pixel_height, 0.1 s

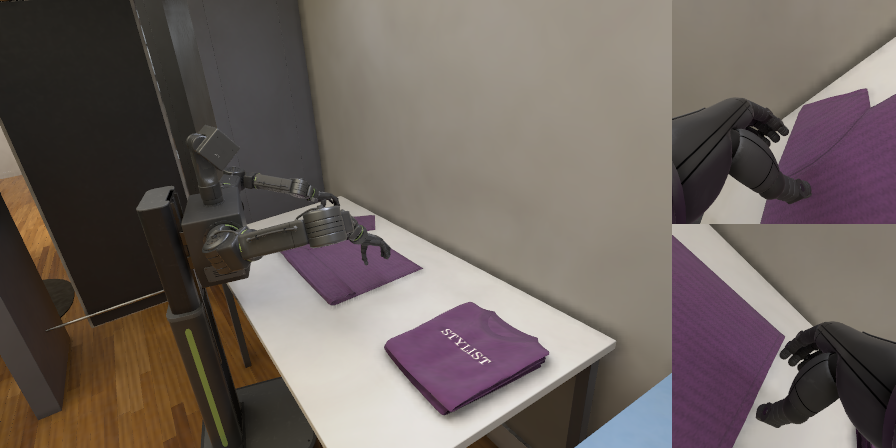R 47 701 1251, 5 100 2, 88 -6 47, 56, tips 13 5 104, 18 73 105, 3 74 105, -11 74 102, -22 73 92. L -105 703 1732, 22 97 14, -77 26 -58, 56, tips 12 -5 105, 18 -73 106, 3 -74 105, -11 -74 102, -24 -76 91. Base. Camera 804, -5 41 91, 99 12 0

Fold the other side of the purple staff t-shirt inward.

R383255098499500501501t500500500i500500500m500500500r500500500l499502499 L339207097496487504501t500500500i500500500m500500500r500500500l500501501 B500500500
